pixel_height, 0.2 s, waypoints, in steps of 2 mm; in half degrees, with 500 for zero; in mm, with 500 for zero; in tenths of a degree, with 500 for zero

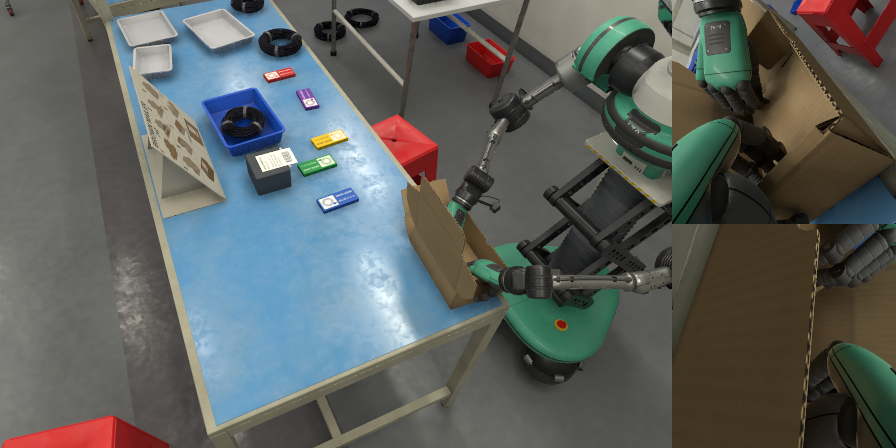R 281 1027 809, -61 79 5, -11 -2 -99, 0, tips 13 42 124, 16 54 125, 3 52 125, -12 51 121, -28 50 109. L 367 1012 646, -29 96 -4, 36 7 -93, 41, tips 16 -21 123, 22 -78 125, 4 -77 125, -12 -73 122, -28 -75 109. Base. Camera 1794, 1 76 65, 100 -1 0

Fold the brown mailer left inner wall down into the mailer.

R429245377501500498500t508535480i504481491m502490495r501497499l499499500 L470292388506501502484t502474493i499516497m501507499r500500500l500500500 B500500500
